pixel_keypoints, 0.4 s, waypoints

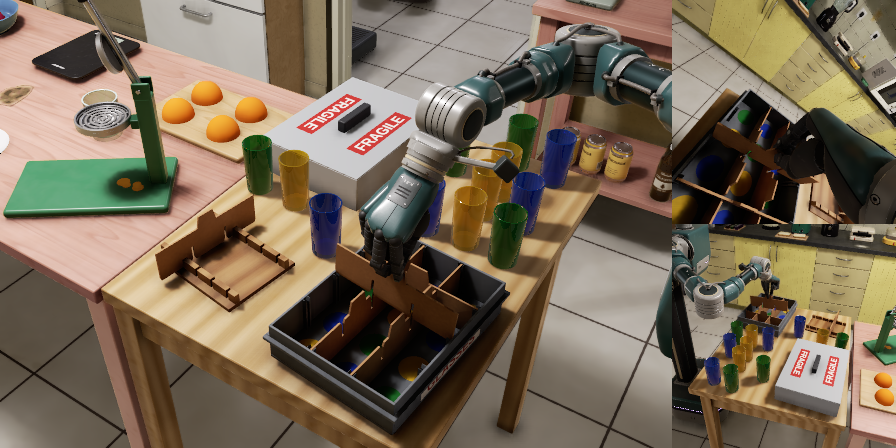R 81 62 1021, -7 77 63, -64 46 -62, 0, tips 15 38 124, 23 49 125, 6 50 125, -9 40 61, -20 38 55. Camera 832, 0 -77 -63

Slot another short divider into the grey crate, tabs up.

R562466512559565508550576508t505531484i495482491m499486492r500500500l500500500
